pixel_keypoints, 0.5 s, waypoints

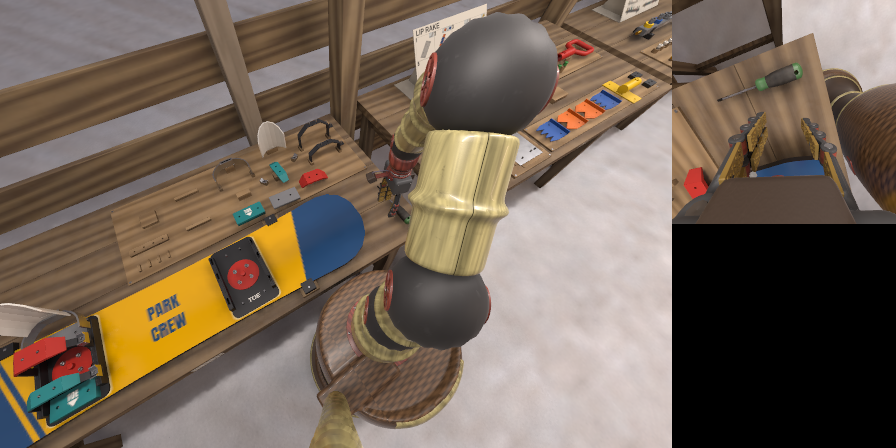R 176 -66 906, -1 48 88, 25 85 -46, 56. Base. Camera 867, 0 -48 -88

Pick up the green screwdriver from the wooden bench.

R573433515569454510559477516 B500500500
